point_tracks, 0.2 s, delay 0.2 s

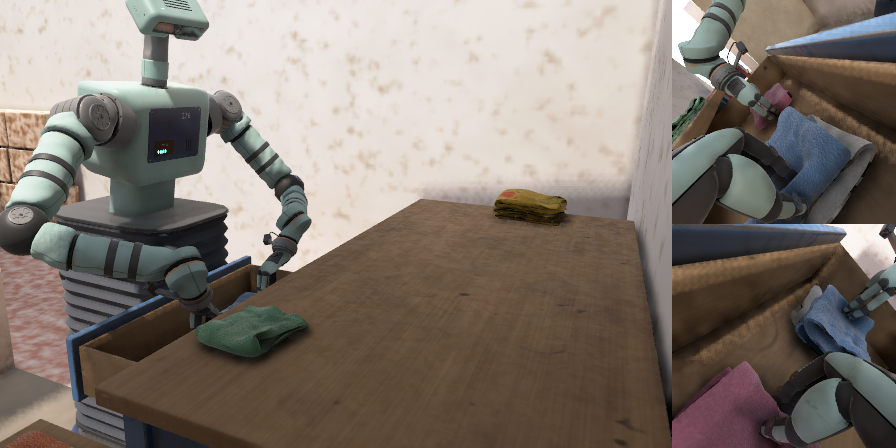R -278 257 1137, -10 99 6, 41 -2 91, 9, tips 12 26 106, 18 47 106, 3 48 106. L -169 180 1334, -6 99 14, 40 -10 91, 12, tips 11 -25 106, 18 -50 106, 4 -50 106. Base. Camera 1214, 1 -97 -25
0: (206.9, 289.4, 1.130)
1: (197.5, 347.4, 1.124)
2: (206.3, 344.3, 1.150)
3: (0.012, 0.026, 0.106)
4: (0.018, 0.047, 0.106)
5: (0.003, 0.048, 0.106)
10: (268.3, 248.2, 1.317)
11: (269.6, 294.7, 1.349)
12: (262.8, 297.7, 1.319)
13: (0.011, -0.025, 0.106)
14: (0.018, -0.050, 0.106)
15: (0.004, -0.050, 0.106)
base: (0.000, 0.000, 0.000)

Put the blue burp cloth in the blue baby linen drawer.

0: (206.8, 289.6, 1.130)
1: (194.0, 348.8, 1.114)
2: (209.5, 343.4, 1.161)
3: (0.012, 0.016, 0.105)
4: (0.018, 0.063, 0.106)
5: (0.003, 0.063, 0.105)
10: (268.2, 248.4, 1.318)
11: (271.6, 293.9, 1.358)
12: (260.6, 298.8, 1.311)
13: (0.012, -0.015, 0.104)
14: (0.018, -0.063, 0.105)
15: (0.004, -0.063, 0.105)
